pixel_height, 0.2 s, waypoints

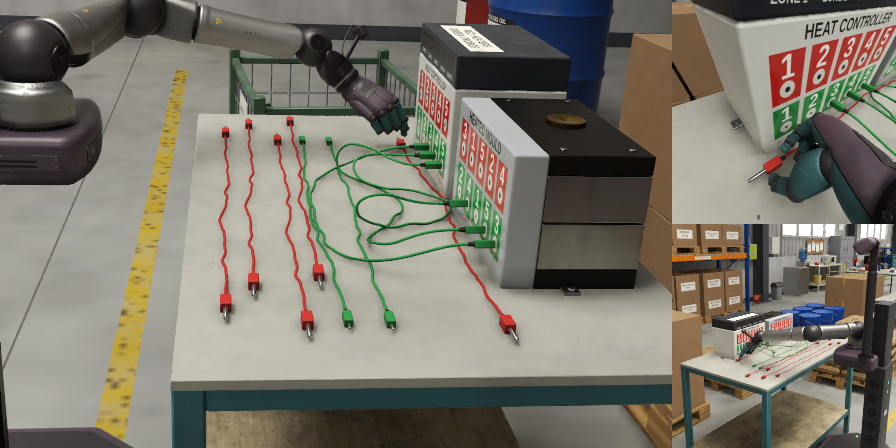R 145 531 1967, 42 82 39, 68 0 -73, 19, tips 15 23 124, 15 71 125, 7 44 74, -10 40 66, -21 39 59. Base. Camera 574, 2 36 93, 100 -5 0

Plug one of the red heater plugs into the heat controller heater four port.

R399136022500501501499t500500500i500500500m500500500r500500500l500500500 B500500500
